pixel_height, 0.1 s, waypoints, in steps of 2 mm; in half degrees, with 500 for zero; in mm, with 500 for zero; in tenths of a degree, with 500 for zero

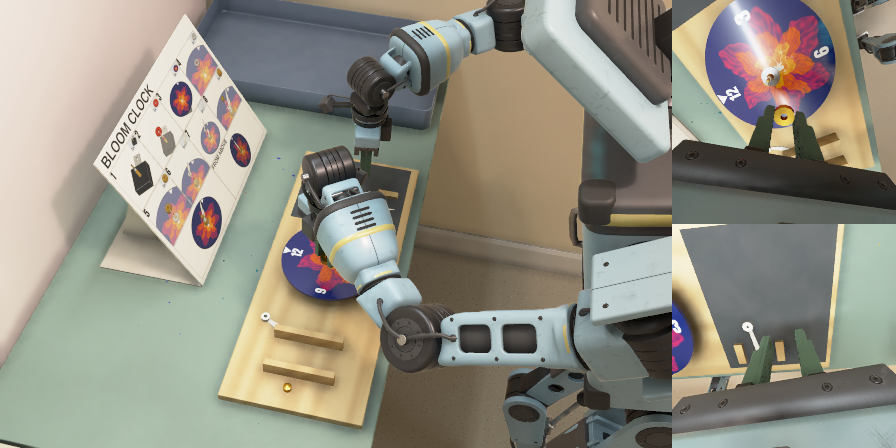R 92 1147 1202, 0 100 0, 7 0 100, 29. L 16 1124 943, 0 100 1, 62 0 -78, 24. Base. Camera 2031, 2 74 67, 100 -3 0

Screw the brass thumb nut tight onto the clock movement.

R364162443500500500500 L329243453500454500476 B500500500
